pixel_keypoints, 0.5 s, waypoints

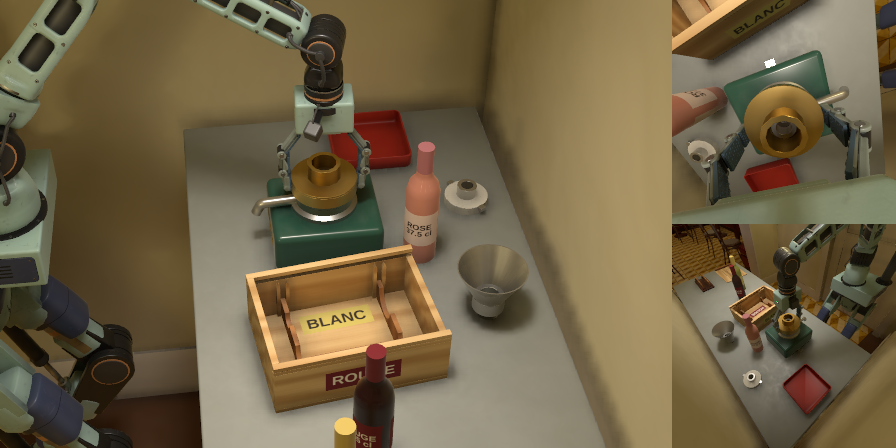R -21 -75 1927, 0 74 67, -100 4 -5, 112. Base. Camera 1373, 1 -74 -67

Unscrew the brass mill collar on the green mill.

R487350500500403520474466480
